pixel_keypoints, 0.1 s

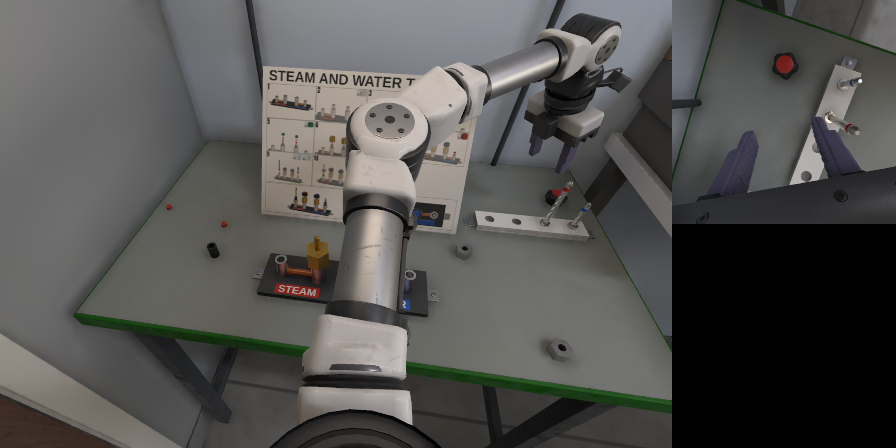R 419 -132 651, 26 59 77, 40 65 -64, 54. Base. Head 8 46. Camera 515, 0 -70 -72

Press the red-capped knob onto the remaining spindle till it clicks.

R741341543708396539740424546 B500500500
